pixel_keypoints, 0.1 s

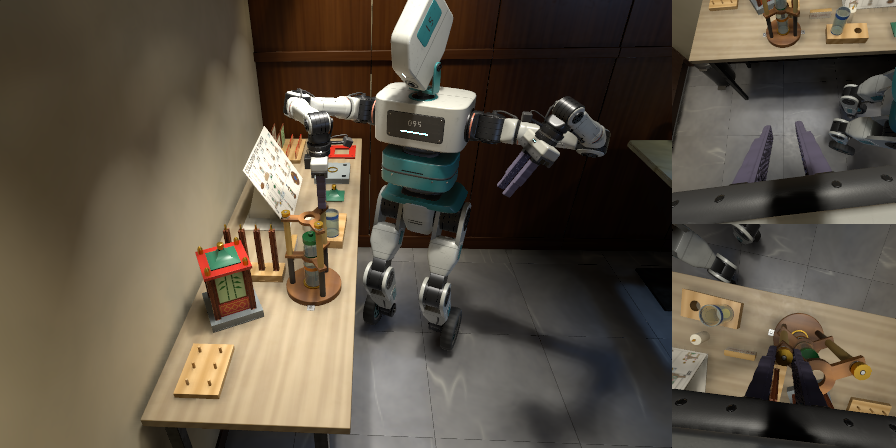R -43 -68 1464, 3 83 56, -1 56 -83, 24. L 489 -103 1362, -47 75 46, -6 -56 83, 36. Base. Camera 1060, -3 -83 -56

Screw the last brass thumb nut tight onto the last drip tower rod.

R483414500488462496482470504 L695395500 B500500500
